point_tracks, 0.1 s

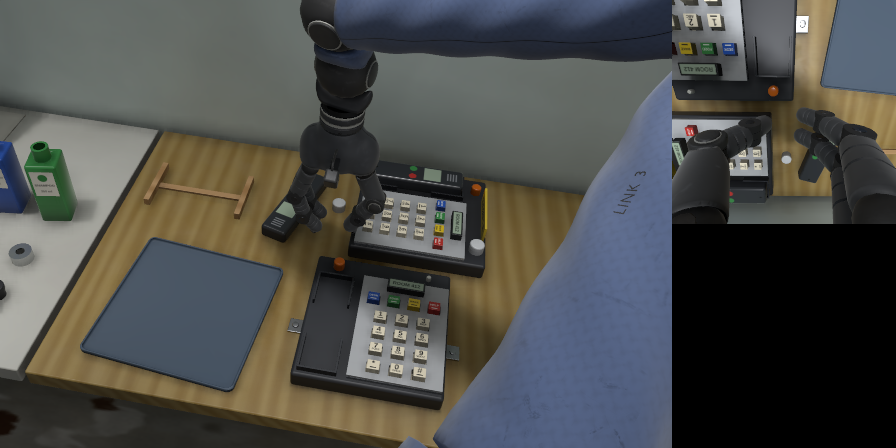R -3 -10 1003, -6 70 71, -97 -19 11, 29, tips 0 -27 177, 15 25 178, -15 25 178. Base. Camera 806, 6 -70 -71
0: (338.0, 155.2, 0.918)
1: (349.0, 219.4, 1.000)
2: (317.4, 213.1, 1.006)
3: (0.000, -0.027, 0.177)
4: (0.015, 0.025, 0.178)
5: (-0.015, 0.025, 0.178)
base: (0.000, 0.000, 0.000)

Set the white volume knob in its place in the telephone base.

0: (339.8, 140.0, 0.942)
1: (350.6, 200.4, 1.030)
2: (319.2, 201.3, 1.024)
